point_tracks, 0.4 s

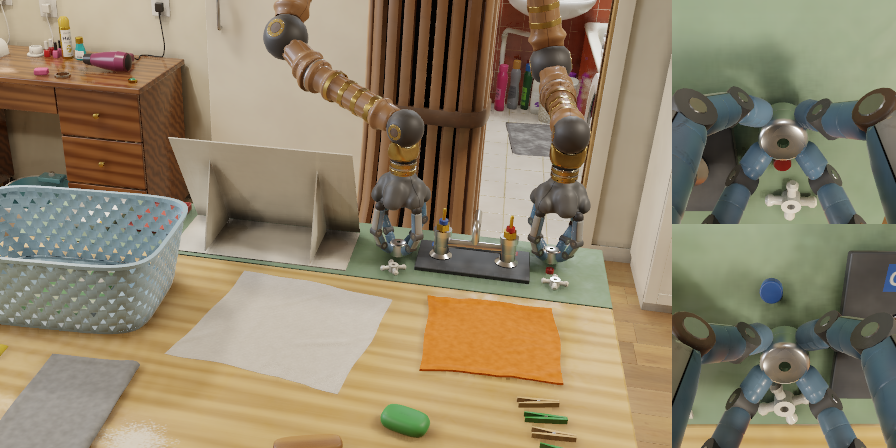R 145 45 1874, -2 89 45, 54 39 -75, 34, tips 0 -26 178, 27 0 178, 0 27 178, -27 0 178. L 498 60 1862, -3 89 45, 84 -22 49, 33, tips 0 25 178, 27 1 178, 0 -28 178, -27 0 178. Base. Camera 899, 2 -90 -44
0: (400.1, 195.3, 1.821)
1: (390.4, 237.6, 1.894)
2: (404.2, 246.9, 1.854)
3: (0.000, -0.026, 0.178)
4: (0.027, 0.000, 0.178)
5: (0.000, 0.027, 0.178)
6: (-0.027, 0.000, 0.178)
10: (558.6, 202.1, 1.809)
11: (559.0, 246.4, 1.876)
12: (542.6, 251.9, 1.849)
13: (0.000, 0.025, 0.178)
14: (0.027, 0.001, 0.178)
15: (0.000, -0.028, 0.178)
16: (-0.027, 0.000, 0.178)
base: (0.000, 0.000, 0.000)

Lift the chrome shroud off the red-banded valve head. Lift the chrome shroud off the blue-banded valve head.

0: (400.2, 198.3, 1.825)
1: (392.3, 241.8, 1.893)
2: (402.4, 248.6, 1.863)
3: (0.000, -0.009, 0.169)
4: (0.002, 0.000, 0.165)
5: (0.000, 0.001, 0.164)
6: (-0.002, 0.000, 0.164)
10: (557.6, 205.4, 1.813)
11: (555.9, 250.4, 1.876)
12: (544.1, 254.4, 1.857)
13: (0.000, 0.009, 0.169)
14: (0.003, -0.001, 0.165)
15: (0.000, -0.001, 0.164)
16: (-0.003, 0.000, 0.165)
